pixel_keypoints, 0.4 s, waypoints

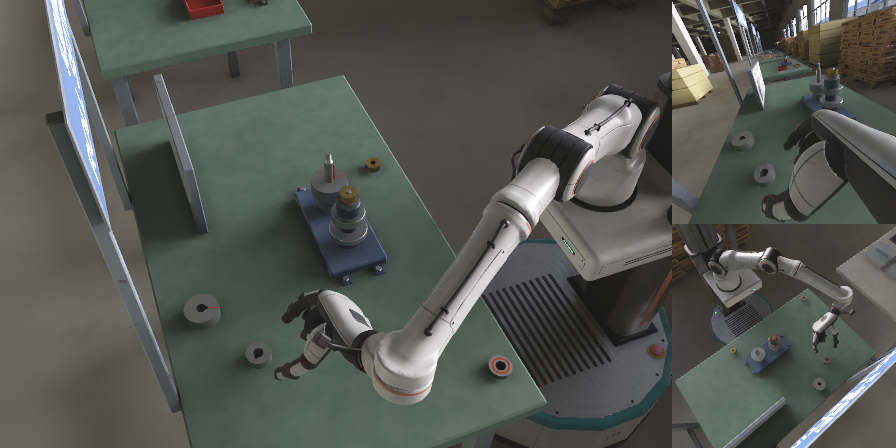R -86 207 1207, -68 45 58, 6 -76 65, 60, tips 21 10 177, 21 122 178, 9 61 105, -14 57 94, -30 56 84. Base. Camera 1111, -2 -66 -76

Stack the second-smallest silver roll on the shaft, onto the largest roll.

R474650530428706536432666522t500517500i500481500m500500500r500500500l500500500 B500500500
